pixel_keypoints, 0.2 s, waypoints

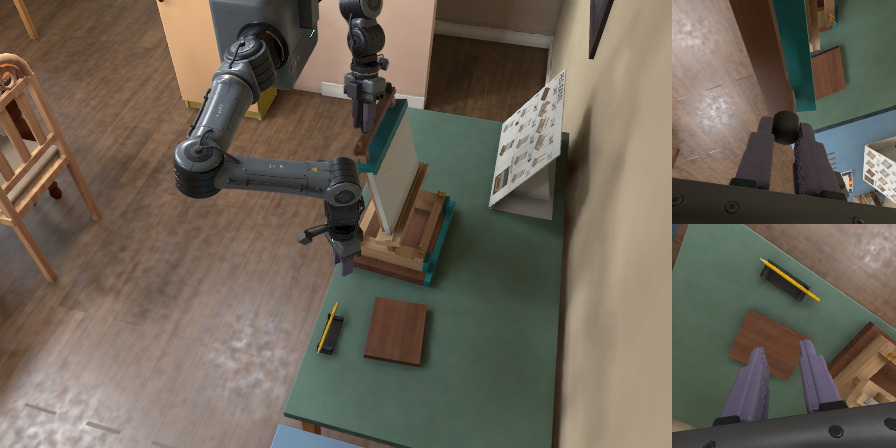R 17 97 1434, 2 66 76, -44 -67 59, 30. L 68 -249 1492, -1 86 52, 72 36 -59, 22. Base. Camera 1464, -2 -66 -75

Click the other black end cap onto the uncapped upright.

R505511500511570500501548500 L522290497521362499516359492 B500500500
